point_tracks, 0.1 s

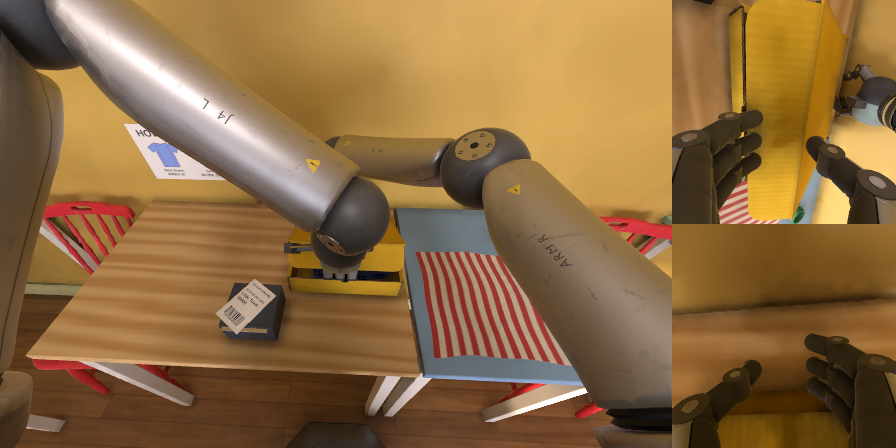R 8 -57 829, 1 28 96, 100 3 -2, 40, tips 0 -30 145, 23 27 147, 0 28 146, -23 28 146. L 11 58 550, 2 17 98, 4 -98 17, 40, tips 0 30 145, 23 -28 146, 0 -28 147, -23 -28 147. Base. Head 2 46. Camera 633, 0 -69 -72
0: (337.5, 190.7, 0.714)
1: (328.1, 205.2, 0.830)
2: (346.8, 205.8, 0.828)
3: (0.000, -0.030, 0.145)
4: (0.023, 0.027, 0.147)
5: (0.000, 0.028, 0.146)
6: (-0.023, 0.028, 0.146)
10: (340.1, 245.1, 0.432)
11: (340.4, 236.1, 0.555)
12: (339.4, 264.4, 0.545)
13: (0.000, 0.030, 0.145)
14: (0.023, -0.028, 0.146)
15: (0.000, -0.028, 0.147)
16: (-0.023, -0.028, 0.147)
base: (0.000, 0.000, 0.000)
head: (0.030, 0.801)

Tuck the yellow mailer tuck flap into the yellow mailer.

0: (337.5, 190.6, 0.714)
1: (328.1, 205.2, 0.830)
2: (346.9, 205.8, 0.828)
4: (0.023, 0.028, 0.147)
10: (342.1, 238.9, 0.444)
11: (342.0, 231.6, 0.567)
12: (341.1, 258.9, 0.557)
14: (0.023, -0.027, 0.146)
15: (0.000, -0.027, 0.146)
head: (0.029, 0.802)
